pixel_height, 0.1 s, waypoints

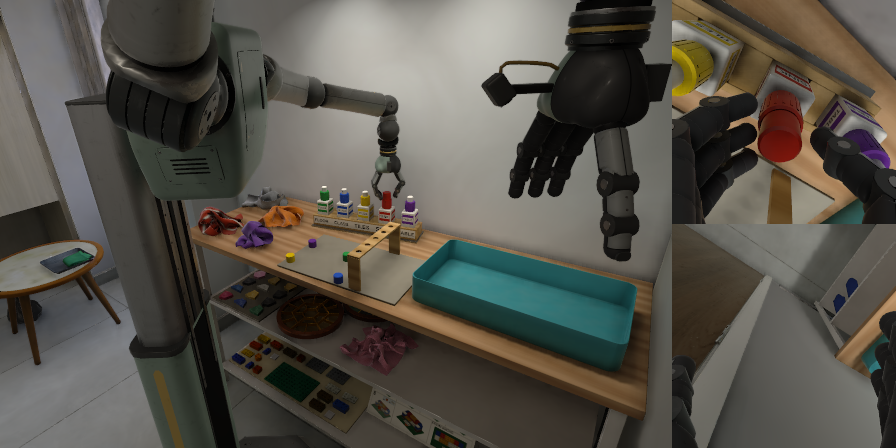R 227 159 370, 0 100 0, 0 0 100, 126, tips 0 -75 145, 23 74 147, 0 74 147, -23 74 147. L 167 508 1392, 0 100 -1, 100 0 -3, 38, tips 0 29 145, 23 -27 147, 0 -27 146, -23 -26 146. Base. Camera 670, -2 41 91, 100 5 0

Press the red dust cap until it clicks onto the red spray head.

R569206512500500500500 L387192162500500500488t500494499i500507499m500506500r500506500 B500500499
